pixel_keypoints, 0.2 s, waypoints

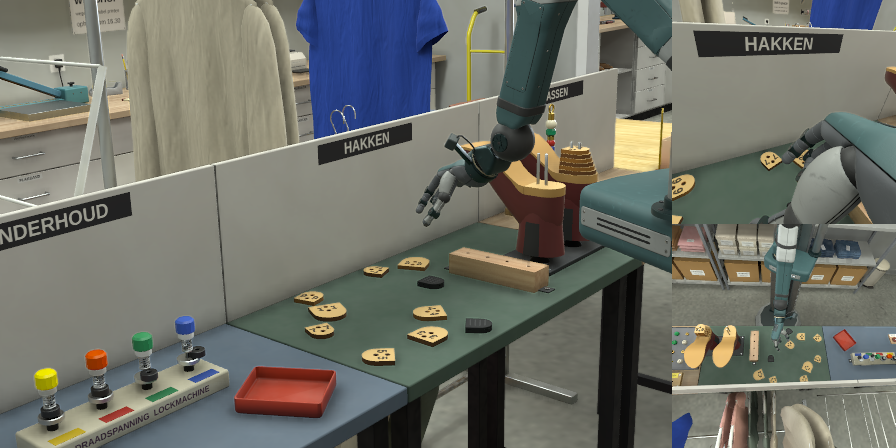R 167 -20 1736, -57 80 19, -7 -28 96, 43, tips 15 7 124, 15 87 125, 7 43 74. Base. Camera 1440, -4 -96 -28

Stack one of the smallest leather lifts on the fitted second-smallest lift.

R601436488568521482559506485t500499500i500500500m500500500 B500500500
